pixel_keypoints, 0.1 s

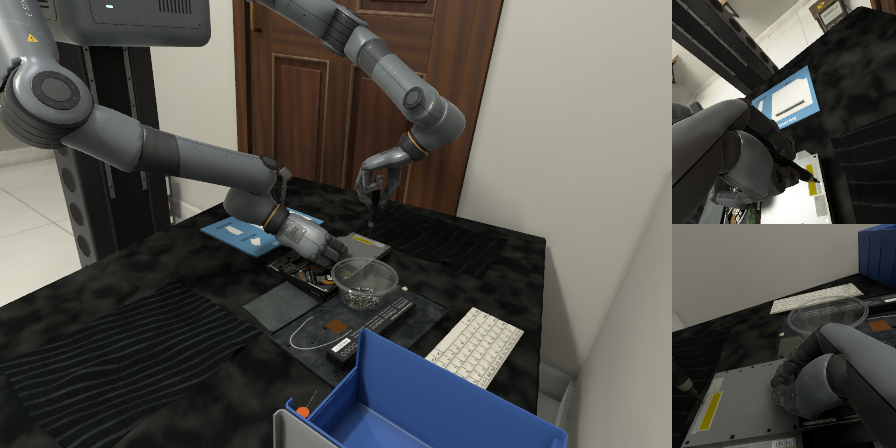R 6 57 861, 59 41 70, 58 39 -72, 0, tips 17 42 122, 24 53 125, 6 44 71, -13 41 63. L 90 -55 905, -12 90 41, 94 23 -24, 8, tips 17 -34 123, 24 -58 124, 6 -59 124, -14 -43 56. Base. Camera 960, 7 -90 -44

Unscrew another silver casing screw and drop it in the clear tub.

R465506500498535503505543498t499502500i500497500m500500500r500500500 L549383499544463500535460498t505465484i499519491m500520488r500500500 B500500500
